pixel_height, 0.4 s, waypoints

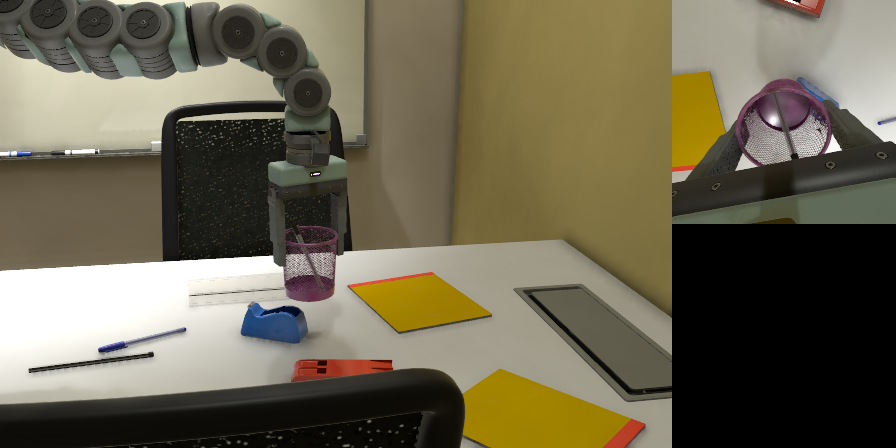R -42 394 1090, 0 100 0, -88 0 -48, 89. Base. Camera 535, 0 31 95, 100 0 0

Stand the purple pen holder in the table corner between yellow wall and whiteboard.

R308250141500500500495 B439610500
